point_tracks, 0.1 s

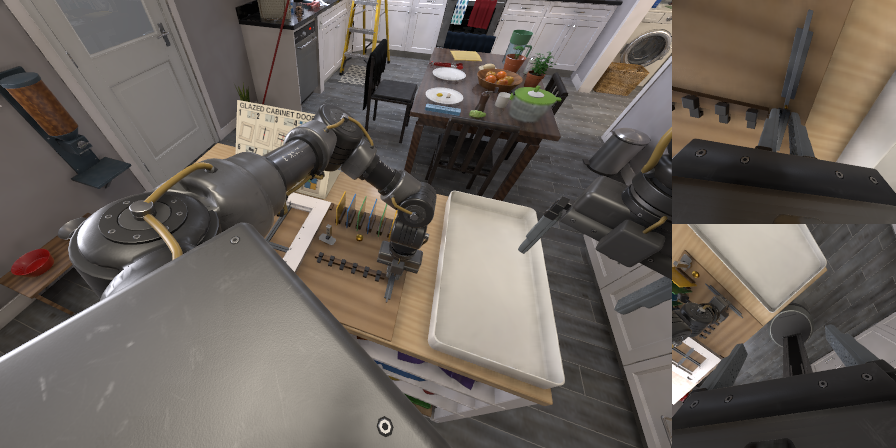R 319 64 349, 0 64 77, 67 57 -48, 110. L 173 150 780, 0 64 77, 94 26 -21, 15. Base. Head 48 50. Camera 1613, 0 -64 -77
0: (658.0, 209.2, 0.257)
1: (523.7, 241.2, 0.380)
2: (631.9, 305.4, 0.318)
10: (400.3, 250.8, 0.688)
11: (398.4, 274.9, 0.777)
12: (386.8, 271.5, 0.784)
base: (0.000, 0.000, 0.000)
head: (0.839, 0.872)

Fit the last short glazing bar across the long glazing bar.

0: (657.9, 209.1, 0.257)
1: (523.7, 241.2, 0.380)
2: (631.8, 305.4, 0.318)
10: (399.8, 252.1, 0.693)
11: (398.0, 275.9, 0.781)
12: (386.5, 272.4, 0.789)
head: (0.837, 0.872)
